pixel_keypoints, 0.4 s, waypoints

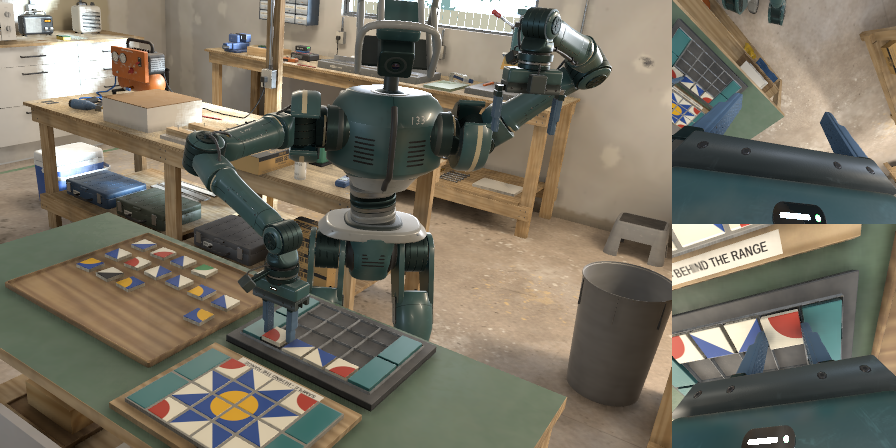R -116 220 1348, -6 93 36, -82 -25 52, 47. L 393 -204 1376, -7 93 36, 100 5 7, 110. Base. Camera 750, 7 -93 -37

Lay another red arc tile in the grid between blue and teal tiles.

R445580499453665504434653497 L695268499715357500655352500 B500500500
